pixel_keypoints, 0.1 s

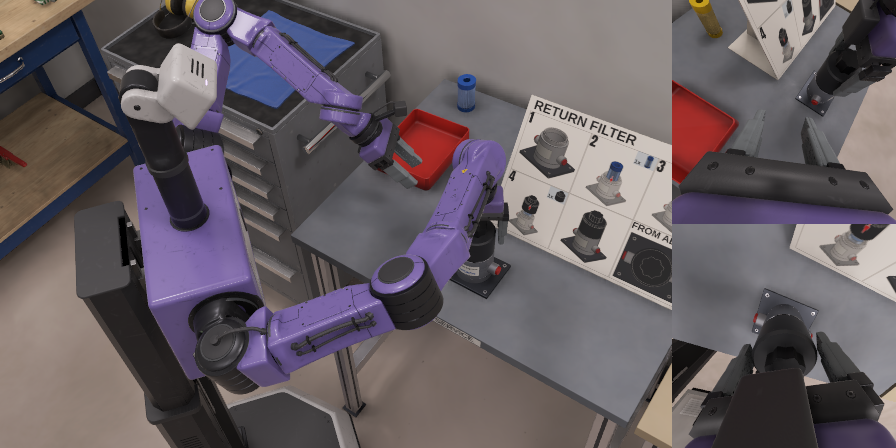R 280 23 1464, 11 64 76, 99 0 -15, 89. L 157 -110 1523, 71 56 43, -23 76 -61, 52. Base. Camera 1269, -11 -65 -75

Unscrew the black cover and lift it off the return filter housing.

R639455500620514499655517502 L535367500 B500500500
